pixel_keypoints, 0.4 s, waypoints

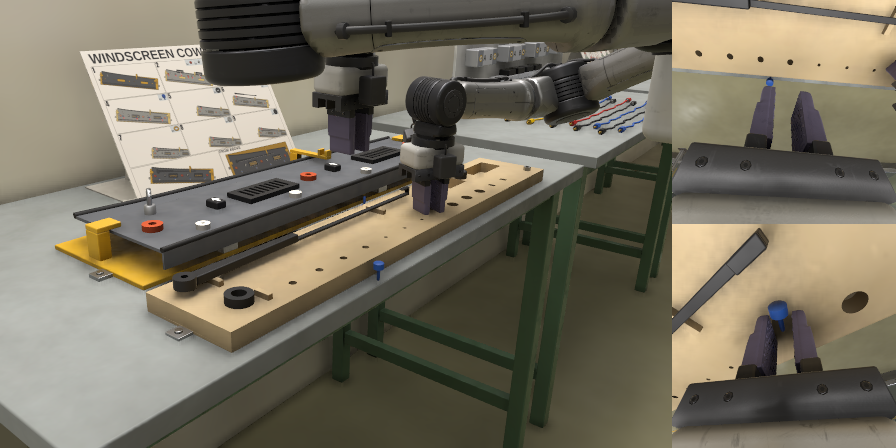R 157 -34 1064, -1 94 34, 90 -13 40, 19. L 19 -112 864, -2 94 34, 68 -24 69, 20. Base. Camera 344, 2 -94 -34

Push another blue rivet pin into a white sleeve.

R596364500586470504596468496 L515243500 B500500500
